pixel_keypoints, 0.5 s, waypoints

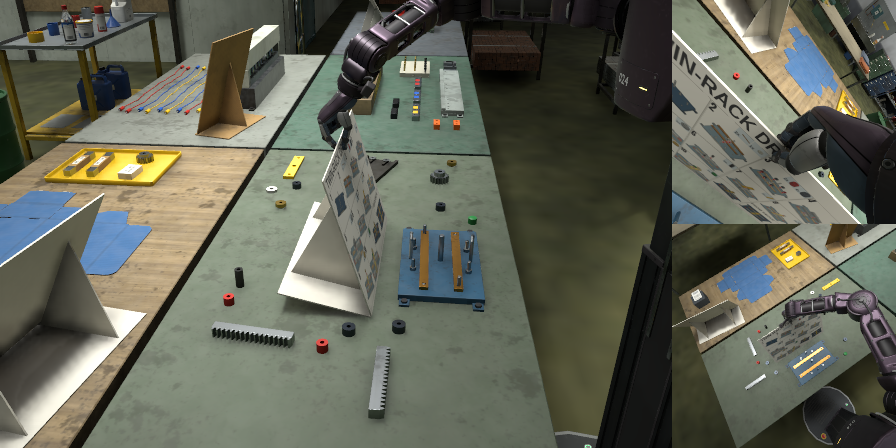R 9 -163 1307, 24 83 50, -97 16 19, 0, tips 13 33 104, 21 43 105, 5 42 105, -9 36 47, -18 36 43. Base. Camera 739, -2 -89 -46

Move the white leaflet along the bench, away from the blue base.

R472310508492388508483390508t499529484i497490496m499485491r500500500l500500500 B500500500
